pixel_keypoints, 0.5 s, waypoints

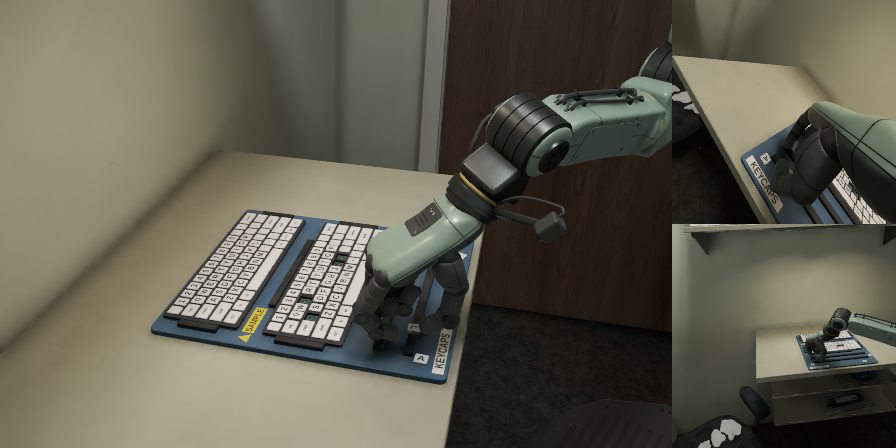R 83 128 833, -1 88 48, -98 8 -17, 11, tips 22 35 128, 23 78 131, 8 52 90, -13 49 80. Base. Camera 537, 0 -88 -47

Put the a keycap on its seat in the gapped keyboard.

R589544490595678488569679493t500500500i500500500m500500500r500500500 B500500500
